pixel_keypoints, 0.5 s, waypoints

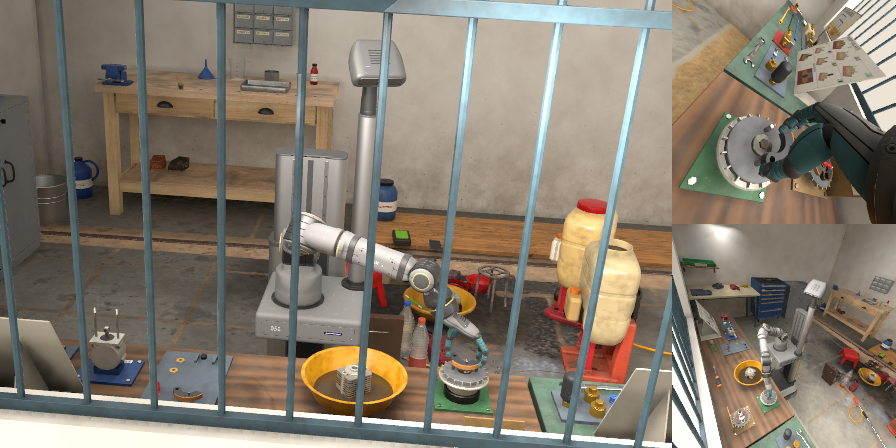R 294 307 1740, -5 93 36, 92 18 -34, 57, tips 13 6 104, 17 68 105, 3 82 105. Base. Camera 1796, 5 -93 -35

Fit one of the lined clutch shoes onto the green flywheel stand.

R632626505612692500639702503t500508500i499501500m501492500 B500500500
